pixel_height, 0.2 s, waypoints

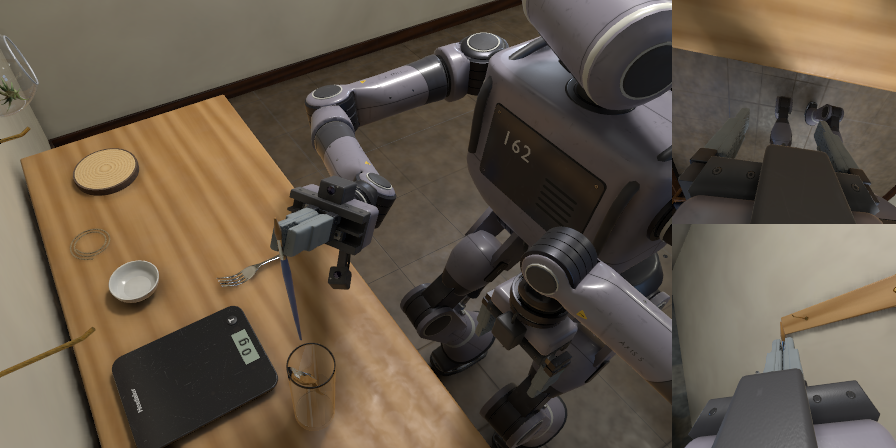R -49 414 349, -43 -51 -74, -87 4 48, 5. L 238 667 352, 0 100 0, -50 0 86, 94. Camera 787, 0 75 66, 100 0 0

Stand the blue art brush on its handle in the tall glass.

R293260333499500501495 L510354120
